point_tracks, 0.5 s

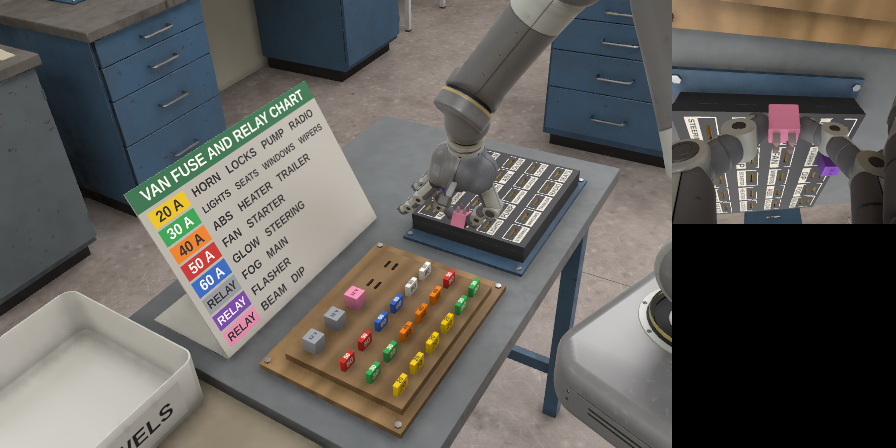R 230 -20 1237, 11 61 79, -86 -34 38, 21, tips 0 -24 176, 30 102 174, 0 20 177, -30 102 174. Camera 799, -9 -81 -58
0: (462.8, 168.5, 1.143)
1: (470.3, 216.0, 1.229)
2: (449.7, 208.6, 1.245)
3: (0.000, -0.024, 0.176)
4: (0.030, 0.102, 0.174)
5: (0.000, 0.020, 0.177)
6: (-0.030, 0.102, 0.174)

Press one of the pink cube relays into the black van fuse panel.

0: (477.4, 126.6, 1.194)
1: (469.7, 185.1, 1.262)
2: (457.5, 179.7, 1.273)
3: (0.000, -0.007, 0.170)
4: (0.030, 0.108, 0.170)
5: (0.000, -0.003, 0.167)
6: (-0.030, 0.108, 0.170)
